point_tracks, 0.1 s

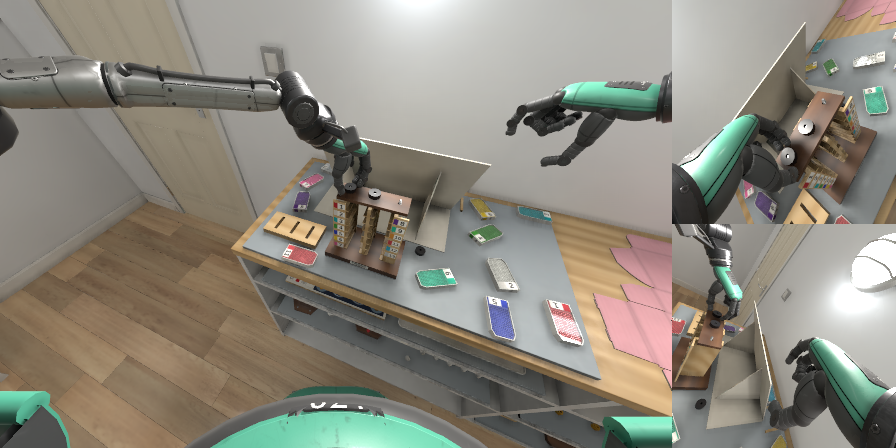R 339 -137 397, -22 43 88, -60 -77 22, 41, tips 15 9 117, 15 86 118, 6 44 75, -10 40 66, -22 39 59. L 31 -88 503, 0 67 74, -77 47 -43, 34, tips 15 -23 125, 23 -71 125, 6 -71 125, -10 -40 66, -22 -39 59. Base. Head 0 45. Camera 540, 0 -68 -74
0: (616.3, 78.4, 0.292)
1: (540.5, 157.9, 0.390)
2: (513.2, 134.0, 0.404)
3: (0.015, 0.009, 0.117)
4: (0.015, 0.086, 0.118)
5: (0.006, 0.044, 0.075)
6: (-0.010, 0.040, 0.066)
7: (-0.022, 0.039, 0.059)
10: (352.1, 131.9, 0.415)
11: (339.9, 188.7, 0.492)
12: (357.6, 179.3, 0.515)
13: (0.015, -0.023, 0.125)
14: (0.023, -0.071, 0.125)
15: (0.006, -0.071, 0.125)
16: (-0.010, -0.040, 0.066)
17: (-0.022, -0.039, 0.059)
base: (0.000, 0.000, 0.000)
head: (0.001, 0.785)

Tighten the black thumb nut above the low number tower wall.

0: (616.4, 78.3, 0.291)
1: (540.6, 157.8, 0.390)
2: (513.2, 133.9, 0.403)
3: (0.015, 0.008, 0.117)
7: (-0.021, 0.040, 0.058)
10: (351.8, 132.0, 0.415)
11: (340.5, 188.3, 0.493)
12: (356.4, 179.9, 0.514)
13: (0.015, -0.028, 0.124)
14: (0.023, -0.068, 0.125)
15: (0.006, -0.066, 0.125)
17: (-0.021, -0.039, 0.059)
